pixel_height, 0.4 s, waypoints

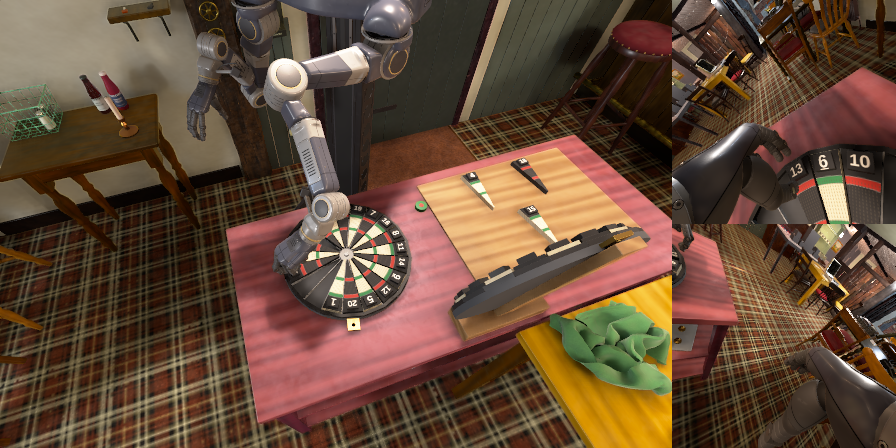R -423 703 897, 0 100 0, -50 0 -87, 96, tips 15 -12 123, 21 106 124, 4 106 125, -13 107 122, -28 104 102. L -138 809 440, 0 100 0, 91 0 42, 35, tips 15 -22 124, 24 -72 126, 6 -72 125, -10 -41 61, -22 -40 56. Base. Camera 887, -2 82 58, 100 3 0

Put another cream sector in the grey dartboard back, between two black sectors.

R213126184 L313255101500488500501t500500500i500500500m500500500r500500503l501501502 B500500500
